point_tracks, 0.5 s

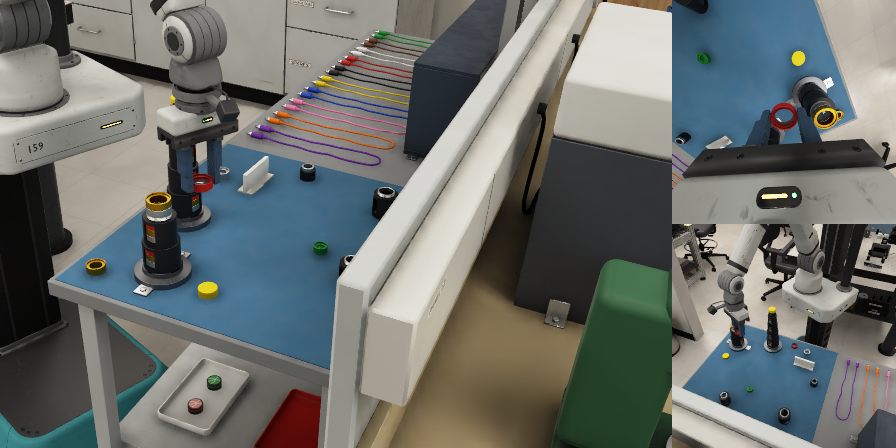R -206 -68 1183, -5 85 52, -74 31 -60, 37. Base. Camera 732, 6 -85 -52
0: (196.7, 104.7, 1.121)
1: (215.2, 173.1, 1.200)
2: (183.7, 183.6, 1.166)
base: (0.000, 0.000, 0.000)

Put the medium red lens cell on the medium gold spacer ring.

0: (151.3, 103.2, 1.088)
1: (169.9, 174.8, 1.163)
2: (142.5, 183.4, 1.136)
